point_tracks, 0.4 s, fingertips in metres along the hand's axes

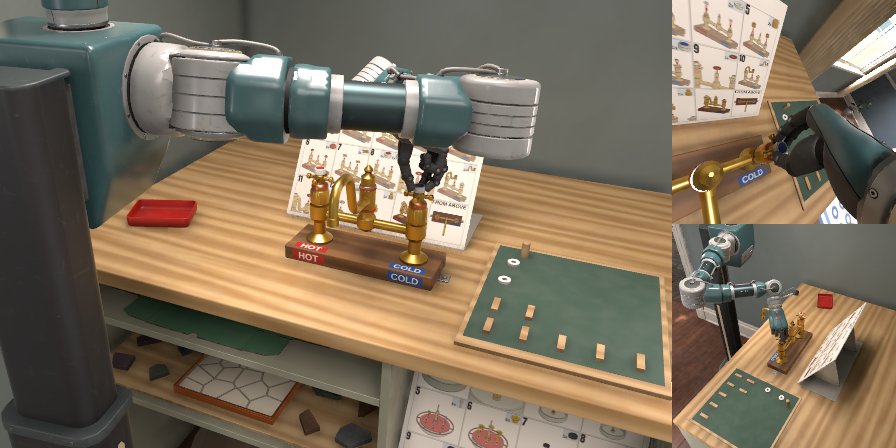R 153 -76 1188, -2 90 44, 92 -15 35, 13, tips 16 33 124, 24 60 125, 5 62 126, -9 41 58, -21 41 53. Base. Camera 1512, 2 -89 -45
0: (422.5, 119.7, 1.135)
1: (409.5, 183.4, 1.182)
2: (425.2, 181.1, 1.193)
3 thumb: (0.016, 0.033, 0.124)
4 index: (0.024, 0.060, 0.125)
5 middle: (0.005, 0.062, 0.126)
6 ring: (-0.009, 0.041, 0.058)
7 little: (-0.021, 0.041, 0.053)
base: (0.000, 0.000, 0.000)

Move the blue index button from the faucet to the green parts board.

0: (422.9, 118.0, 1.133)
1: (412.9, 181.5, 1.182)
2: (422.6, 180.1, 1.189)
3 thumb: (0.017, 0.052, 0.118)
4 index: (0.023, 0.051, 0.122)
5 middle: (0.005, 0.051, 0.121)
6 ring: (-0.010, 0.043, 0.055)
7 little: (-0.021, 0.041, 0.051)
